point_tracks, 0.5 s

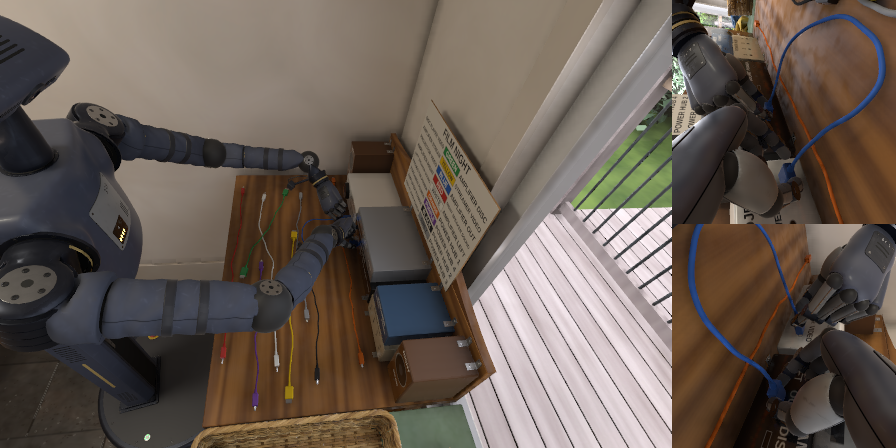R 52 59 1075, 57 48 67, -13 -75 65, 5, tips 16 32 124, 16 60 125, 7 45 62, -10 43 56, -22 42 51. L 19 -25 1150, 58 53 62, -10 -70 70, 13, tips 16 -27 123, 16 -64 124, 7 -45 62, -10 -43 55, -22 -42 51. Base. Camera 870, 9 -67 -74
0: (329.7, 223.7, 0.995)
1: (351.4, 244.1, 1.067)
2: (350.1, 238.0, 1.083)
3: (0.016, 0.032, 0.124)
4: (0.016, 0.060, 0.125)
5: (0.007, 0.045, 0.062)
6: (-0.010, 0.043, 0.056)
7: (-0.022, 0.042, 0.051)
10: (319.7, 196.2, 1.076)
11: (339.8, 212.9, 1.162)
12: (340.9, 219.2, 1.139)
13: (0.016, -0.027, 0.123)
14: (0.016, -0.064, 0.124)
15: (0.007, -0.045, 0.062)
16: (-0.010, -0.043, 0.055)
17: (-0.022, -0.042, 0.051)
base: (0.000, 0.000, 0.000)

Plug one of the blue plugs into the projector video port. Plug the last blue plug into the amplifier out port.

0: (332.5, 224.6, 0.995)
1: (354.1, 244.4, 1.068)
2: (353.1, 239.6, 1.081)
3: (0.017, 0.066, 0.108)
4: (0.022, 0.028, 0.108)
6: (-0.010, 0.044, 0.055)
7: (-0.021, 0.041, 0.051)
10: (318.6, 196.5, 1.076)
11: (338.8, 213.1, 1.163)
12: (339.9, 219.8, 1.139)
13: (0.015, -0.026, 0.124)
14: (0.015, -0.068, 0.125)
15: (0.007, -0.043, 0.072)
16: (-0.010, -0.041, 0.065)
17: (-0.021, -0.040, 0.058)
